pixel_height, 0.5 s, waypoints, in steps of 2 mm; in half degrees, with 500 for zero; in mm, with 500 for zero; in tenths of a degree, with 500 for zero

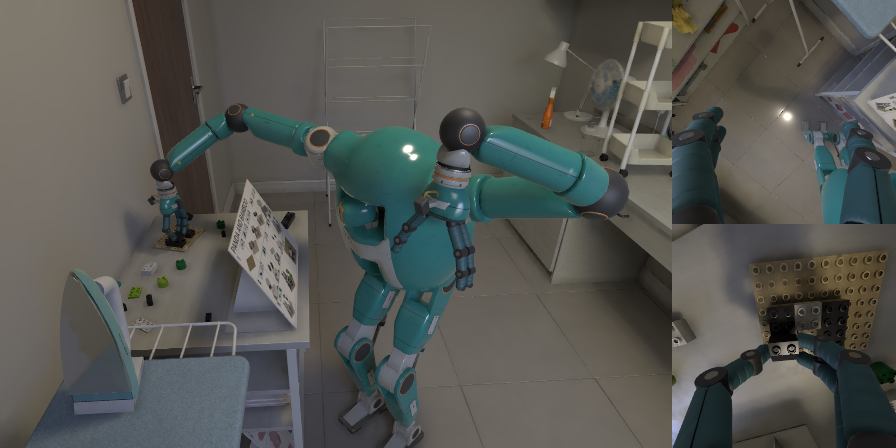R -557 812 1376, 2 100 1, 27 -2 96, 25, tips 0 -21 145, 12 21 147, -12 21 147. L 161 466 681, -16 98 -15, -68 0 73, 126, tips 0 75 145, 12 -74 147, -12 -74 147. Base. Camera 1618, 0 49 87, 100 1 0

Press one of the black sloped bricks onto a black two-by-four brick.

R177235397500500500486t500523490i500481493m500482493 L428261576501500500500 B500500500
